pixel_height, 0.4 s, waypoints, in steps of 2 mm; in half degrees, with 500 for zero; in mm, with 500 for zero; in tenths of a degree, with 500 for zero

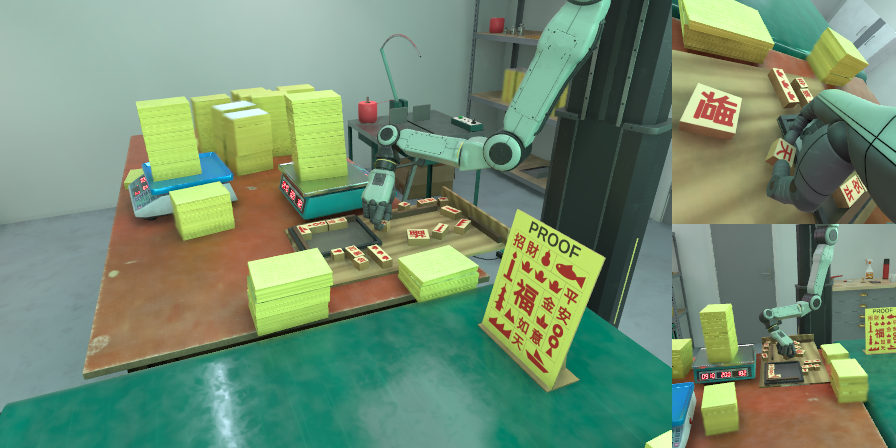R 113 626 1246, 0 100 1, -44 1 -90, 12, tips 23 34 128, 24 78 130, 8 54 77, -13 50 68. Base. Camera 1439, -2 44 90, 100 4 0

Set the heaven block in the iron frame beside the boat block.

R373217423497533502488t501509497i502490496m500500500r500500500
